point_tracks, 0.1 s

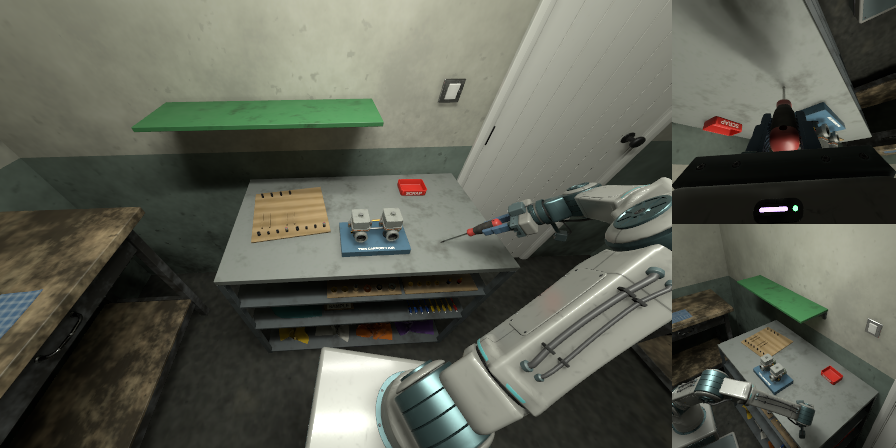R 493 12 725, -52 32 79, -51 63 -59, 31. Camera 672, 0 -69 -72
0: (532.9, 213.9, 0.630)
1: (488.4, 221.8, 0.740)
2: (486.6, 231.9, 0.709)

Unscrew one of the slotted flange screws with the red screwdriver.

0: (537.9, 207.5, 0.612)
1: (492.3, 218.4, 0.720)
2: (490.9, 226.8, 0.695)
